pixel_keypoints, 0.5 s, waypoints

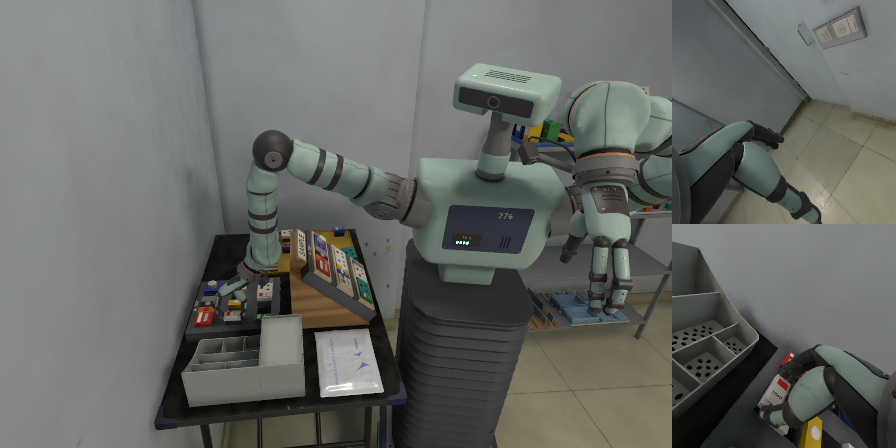R -283 245 1063, 0 95 31, -99 4 -12, 39, tips 14 12 105, 18 64 105, 4 64 106. L 299 66 476, -1 88 47, 12 -47 88, 81, tips 13 10 103, 18 -89 104, 3 -90 105. Base. Camera 783, 1 -88 -47

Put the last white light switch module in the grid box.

R392576503405634502388636504t502523495i500486497m500491498 L777444500 B500500500
